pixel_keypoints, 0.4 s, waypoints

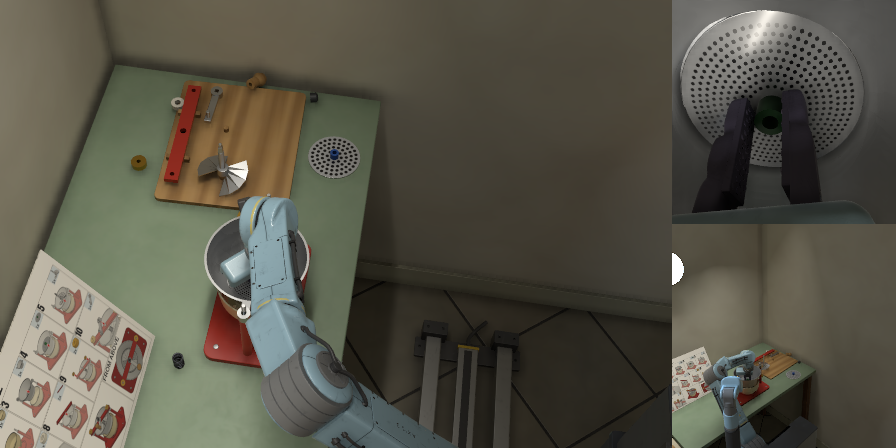R -133 80 1575, -14 42 90, 80 -48 35, 19. Base. Camera 1473, 4 -55 -84

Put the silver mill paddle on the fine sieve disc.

R430525500413576499437554501 B500500500
